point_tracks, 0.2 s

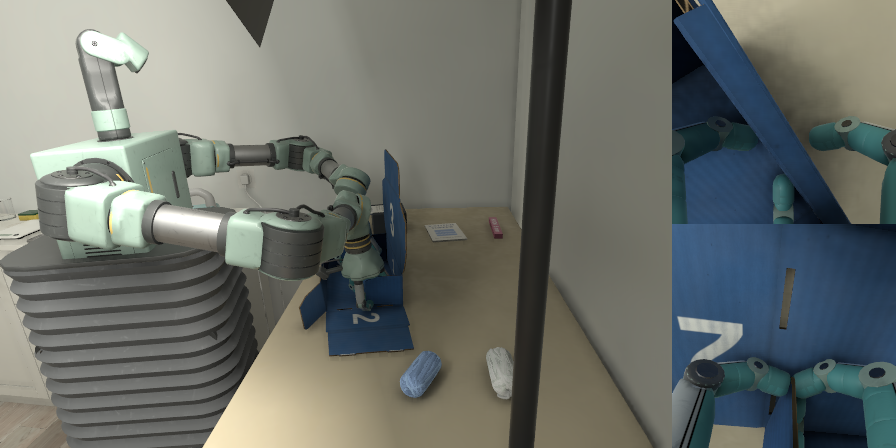R 81 192 961, 21 93 31, 37 -37 85, 3, tips 0 -2 127, 6 10 126, -7 13 126. L 59 103 1186, 8 85 52, -4 -52 85, 45, tips 0 30 133, 26 -15 133, -27 -16 133. Base. Camera 1273, -9 -94 -32
0: (360.2, 259.8, 0.924)
1: (368.7, 309.6, 0.951)
2: (371.7, 304.1, 0.971)
3: (0.000, -0.002, 0.127)
4: (0.006, 0.010, 0.126)
5: (-0.007, 0.013, 0.126)
10: (353.7, 223.3, 1.123)
11: (355.0, 252.5, 1.213)
12: (356.9, 266.3, 1.158)
13: (0.000, 0.030, 0.133)
14: (0.026, -0.015, 0.133)
15: (-0.027, -0.016, 0.133)
base: (0.000, 0.000, 0.000)

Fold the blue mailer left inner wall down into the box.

0: (360.7, 267.5, 0.928)
1: (369.0, 316.8, 0.956)
2: (371.6, 312.1, 0.973)
3: (0.000, 0.006, 0.123)
4: (0.000, 0.000, 0.121)
5: (-0.003, 0.002, 0.121)
10: (354.2, 223.5, 1.123)
11: (355.5, 253.4, 1.211)
12: (357.3, 265.8, 1.161)
13: (0.000, 0.029, 0.133)
14: (0.021, -0.012, 0.132)
15: (-0.024, -0.014, 0.133)
base: (0.000, 0.000, 0.001)
